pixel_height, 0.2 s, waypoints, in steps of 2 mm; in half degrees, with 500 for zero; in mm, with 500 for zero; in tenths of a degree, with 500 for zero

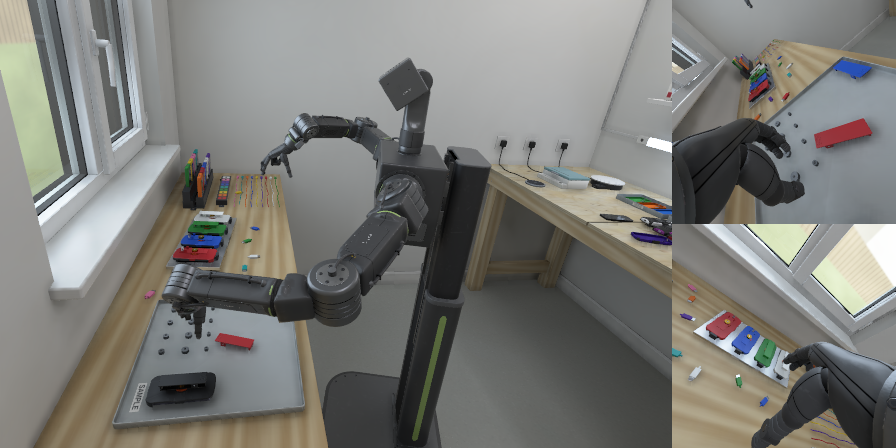R -178 442 1367, 0 100 1, -100 0 10, 81, tips 13 -11 103, 20 90 104, 5 89 105, -8 34 55, -18 33 50. L -269 624 734, 0 100 -1, 27 -1 -96, 40, tips 13 -14 104, 20 -66 105, 5 -66 105, -8 -34 56, -18 -33 50. Base. Camera 1525, 3 42 91, 100 -8 0

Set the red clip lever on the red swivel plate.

R276173541500500500499t500500500m500500500r500500499l500500499 L217319443501538499504t500502500i500498500m500498500r500500500l500499500 B500500500
